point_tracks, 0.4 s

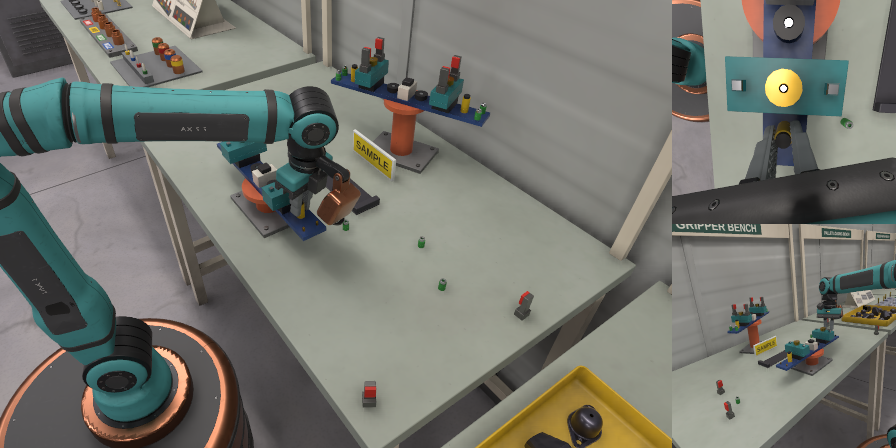R -73 -36 1042, -13 65 75, 65 -51 56, 16. Base. Camera 787, 0 -74 -67
0: (304.6, 161.7, 0.953)
1: (293.2, 209.7, 1.032)
2: (305.5, 200.9, 1.052)
base: (0.000, 0.000, 0.000)

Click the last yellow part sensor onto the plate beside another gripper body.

0: (304.6, 165.1, 0.957)
1: (296.1, 210.6, 1.041)
2: (302.9, 205.6, 1.053)
